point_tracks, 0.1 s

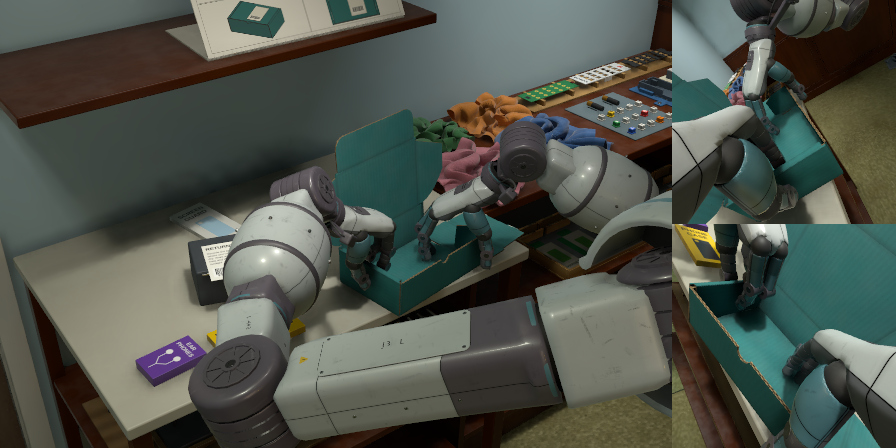R 229 60 1624, 8 86 50, -91 -14 39, 93, tips 22 1 154, 30 115 154, 6 114 154. L 66 90 1532, 9 80 59, -72 46 -52, 6, tips 22 -38 153, 24 -72 154, 8 -56 93. Base. Camera 1732, -2 -85 -52
0: (454.8, 199.0, 1.564)
1: (484.5, 259.1, 1.602)
2: (427.0, 249.8, 1.646)
3: (0.022, 0.001, 0.154)
4: (0.030, 0.115, 0.154)
5: (0.006, 0.114, 0.154)
10: (367.4, 219.4, 1.462)
11: (366.7, 276.7, 1.526)
12: (376.8, 269.7, 1.539)
13: (0.022, -0.038, 0.153)
14: (0.024, -0.072, 0.154)
15: (0.008, -0.056, 0.093)
base: (0.000, 0.000, 0.000)

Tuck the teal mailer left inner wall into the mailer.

0: (452.5, 204.6, 1.576)
1: (485.9, 264.0, 1.607)
2: (426.4, 256.3, 1.657)
4: (0.031, 0.115, 0.154)
5: (0.003, 0.125, 0.156)
10: (360.4, 222.0, 1.457)
11: (365.0, 276.6, 1.526)
12: (372.8, 270.5, 1.536)
13: (0.024, -0.063, 0.145)
14: (0.027, -0.053, 0.147)
15: (0.008, -0.055, 0.089)
